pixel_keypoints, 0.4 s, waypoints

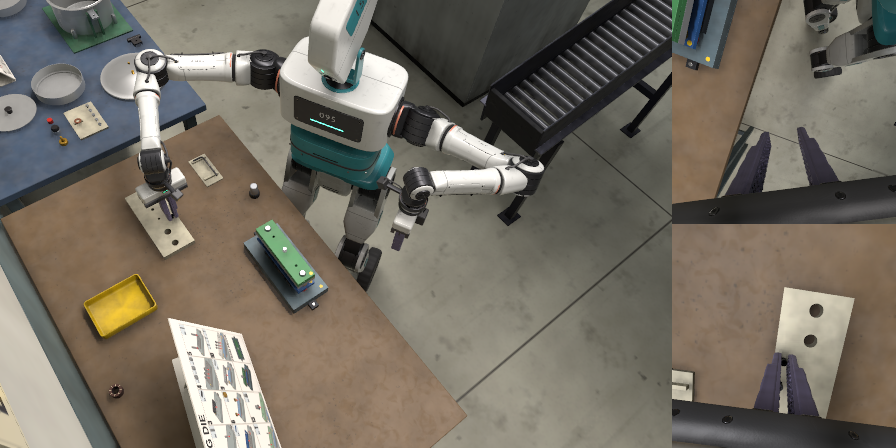R -492 -28 1630, -7 51 85, -79 49 -36, 9. L 172 40 1476, -7 52 85, 40 -77 50, 40. Base. Camera 1453, 7 -51 -86

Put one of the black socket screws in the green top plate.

R326438474337470474331475476 B500500500
